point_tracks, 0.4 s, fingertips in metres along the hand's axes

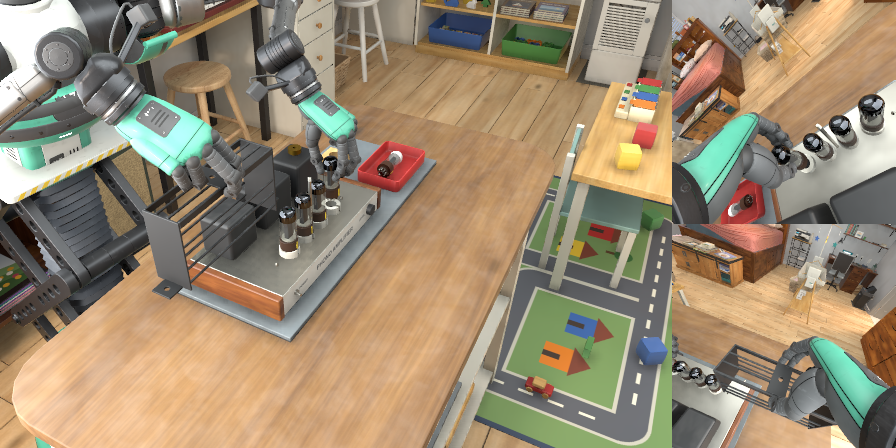R -160 -60 790, 19 55 82, 87 29 -39, 50, tips 14 14 124, 24 79 125, 6 79 125, -10 43 56, -22 42 51. L -9 -97 1104, 0 79 61, -87 -30 39, 22, tips 15 -27 124, 24 -63 126, 7 -65 125, -10 -43 56, -22 -42 51. Base. Camera 738, 0 -80 -60
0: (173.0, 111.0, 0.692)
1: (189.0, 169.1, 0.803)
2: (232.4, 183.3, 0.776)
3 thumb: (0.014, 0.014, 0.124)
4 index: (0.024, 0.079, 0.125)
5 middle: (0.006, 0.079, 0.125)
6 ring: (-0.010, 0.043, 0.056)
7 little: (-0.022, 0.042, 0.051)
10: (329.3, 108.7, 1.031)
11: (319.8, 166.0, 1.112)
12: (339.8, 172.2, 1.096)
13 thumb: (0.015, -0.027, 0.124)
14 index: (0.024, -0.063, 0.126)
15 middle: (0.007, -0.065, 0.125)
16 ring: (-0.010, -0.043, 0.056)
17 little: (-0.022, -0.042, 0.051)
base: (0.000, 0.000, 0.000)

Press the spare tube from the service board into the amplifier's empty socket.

0: (172.4, 110.1, 0.691)
1: (193.1, 169.8, 0.800)
2: (227.2, 180.9, 0.778)
3 thumb: (0.017, 0.041, 0.118)
4 index: (0.023, 0.067, 0.124)
5 middle: (0.006, 0.066, 0.122)
6 ring: (-0.010, 0.042, 0.056)
10: (329.7, 109.9, 1.034)
11: (323.8, 168.1, 1.112)
12: (336.7, 172.1, 1.102)
13 thumb: (0.017, -0.042, 0.120)
14 index: (0.023, -0.055, 0.124)
15 middle: (0.006, -0.059, 0.123)
16 ring: (-0.010, -0.044, 0.055)
